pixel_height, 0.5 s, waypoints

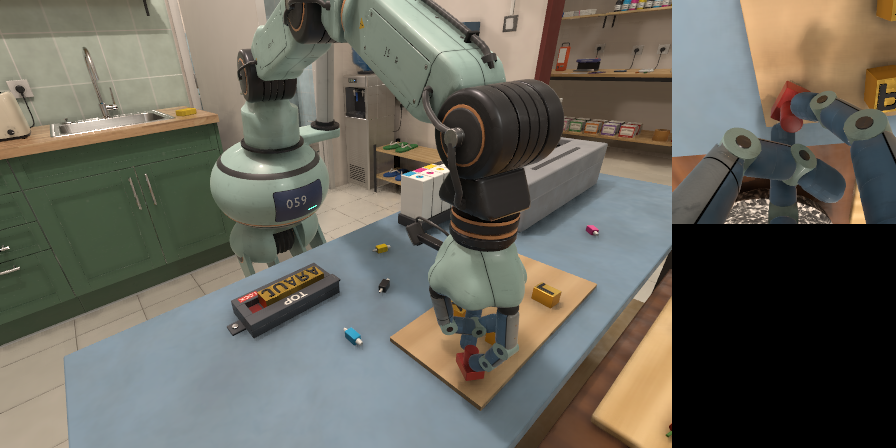R 131 319 294, 1 100 0, 100 -1 3, 23, tips 0 29 102, 13 7 148, -13 7 148. Base. Camera 371, -3 45 89, 100 7 0

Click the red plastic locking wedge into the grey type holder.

R412305102481494495485t500500500i481500492m520498491 B500500500
